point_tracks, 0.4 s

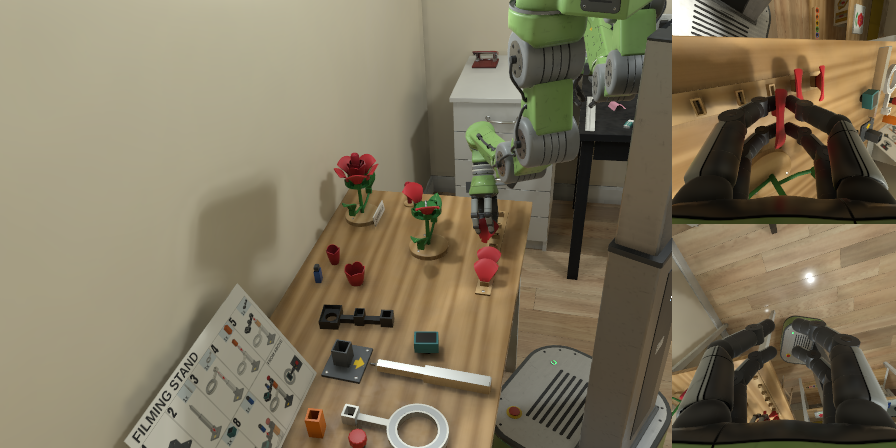R 782 -384 1841, 14 82 56, 82 22 -53, 18, tips 18 -17 147, 18 17 147, -18 17 147, -18 -17 147. L 417 14 1650, 5 100 2, -48 4 -88, 0, tips 18 7 145, 18 -7 146, -18 -7 146, -18 6 146. Base. Camera 1094, -14 -81 -56
0: (590.2, 62.3, 1.773)
1: (579.9, 99.0, 1.851)
2: (592.7, 100.3, 1.831)
3: (0.018, -0.017, 0.147)
4: (0.018, 0.017, 0.147)
5: (-0.018, 0.017, 0.147)
6: (-0.018, -0.017, 0.147)
10: (482.8, 184.8, 1.647)
11: (483.6, 228.1, 1.641)
12: (485.5, 227.7, 1.658)
13: (0.018, 0.007, 0.145)
14: (0.018, -0.007, 0.146)
15: (-0.018, -0.007, 0.146)
16: (-0.018, 0.006, 0.146)
base: (0.000, 0.000, 0.000)

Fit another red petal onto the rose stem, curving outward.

0: (590.2, 62.2, 1.773)
1: (579.9, 98.8, 1.851)
2: (592.8, 100.1, 1.830)
5: (-0.018, 0.017, 0.146)
10: (483.6, 170.3, 1.620)
11: (466.9, 210.9, 1.647)
12: (471.5, 211.2, 1.659)
13: (0.018, -0.014, 0.133)
14: (0.018, 0.023, 0.126)
15: (-0.018, 0.024, 0.126)
16: (-0.018, -0.025, 0.126)
